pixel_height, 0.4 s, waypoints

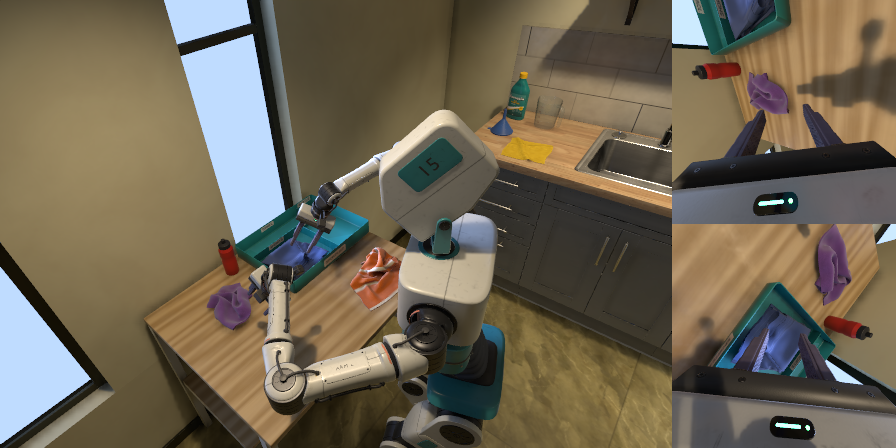R -197 974 1124, -48 88 4, -87 -48 13, 56. L -309 962 852, -42 82 40, 60 58 -55, 70. Base. Camera 1132, -4 62 79, 100 7 0

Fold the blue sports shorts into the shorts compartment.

R300240153495528482490 L259301170 B500500500
